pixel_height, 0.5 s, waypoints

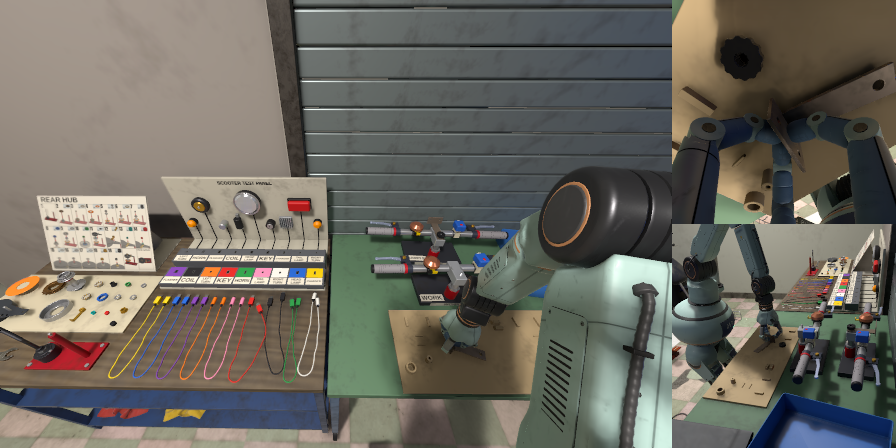R 344 711 291, 0 100 -1, 23 -1 -97, 1, tips 0 -9 131, 9 6 132, -6 2 132. Base. Camera 740, 0 64 77, 100 0 0

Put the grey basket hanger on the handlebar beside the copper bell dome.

R450340043500500500499t500511492i483490485m515493486 B500500500
